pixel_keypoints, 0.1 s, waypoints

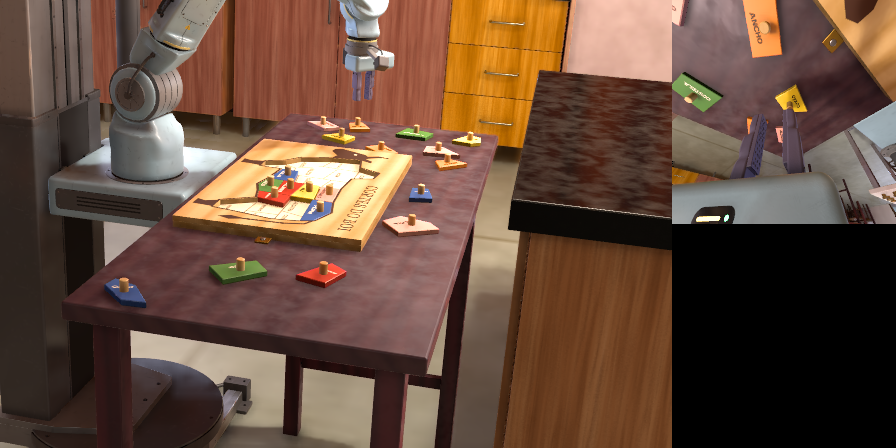R 49 -274 2085, -5 94 35, -78 18 -59, 20. Base. Camera 575, 5 -94 -35

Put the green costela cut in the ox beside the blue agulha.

R539220511542302510528305510 B500500500
